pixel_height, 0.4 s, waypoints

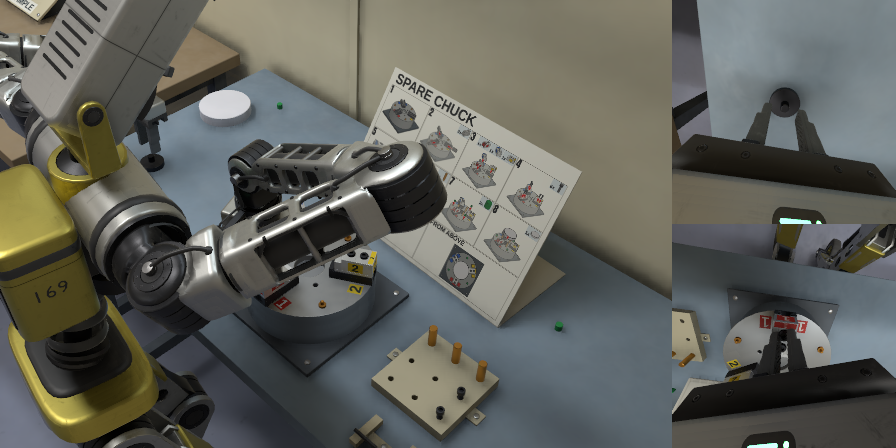R -120 888 860, 0 100 1, -91 -1 41, 10. L -401 974 1313, -1 100 0, 70 1 -72, 34. Base. Camera 1032, 0 68 74, 100 1 0

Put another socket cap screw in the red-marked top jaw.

R263267145499608501490 L148142058 B500500500
